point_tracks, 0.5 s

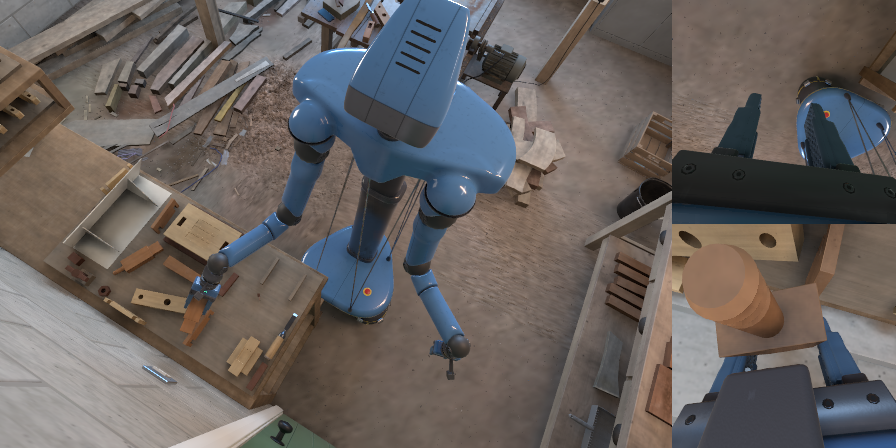R -526 313 1463, -49 77 40, 87 41 28, 60. L 402 503 1515, -5 40 92, -96 -27 6, 45. Base. Camera 2443, 5 -39 -92
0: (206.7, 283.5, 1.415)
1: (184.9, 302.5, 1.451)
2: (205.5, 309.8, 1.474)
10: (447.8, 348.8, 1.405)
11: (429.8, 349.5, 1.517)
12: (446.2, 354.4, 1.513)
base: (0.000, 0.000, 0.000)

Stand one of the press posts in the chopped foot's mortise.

0: (195.6, 270.3, 1.394)
1: (173.7, 288.8, 1.432)
2: (192.6, 291.7, 1.471)
